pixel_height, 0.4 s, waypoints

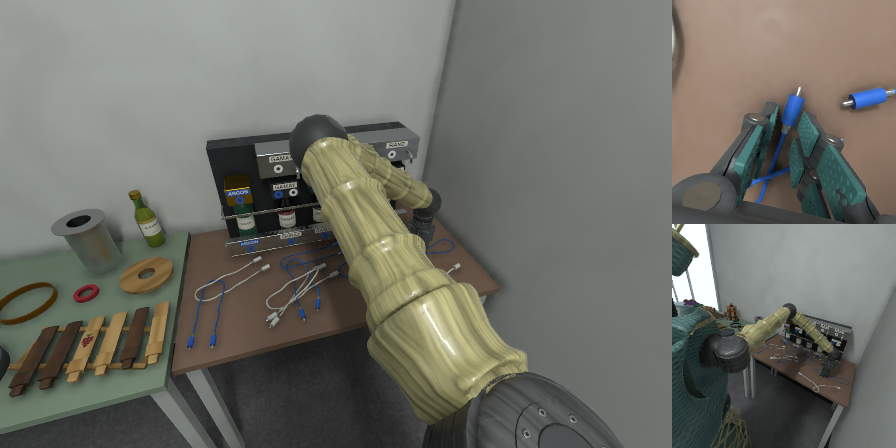R 273 741 780, -4 100 -5, -76 0 65, 24. Base. Head -42 37. Camera 761, 0 60 80, 100 0 0

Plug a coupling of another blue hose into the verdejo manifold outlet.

R413258018500500500476 B500500500 E501500
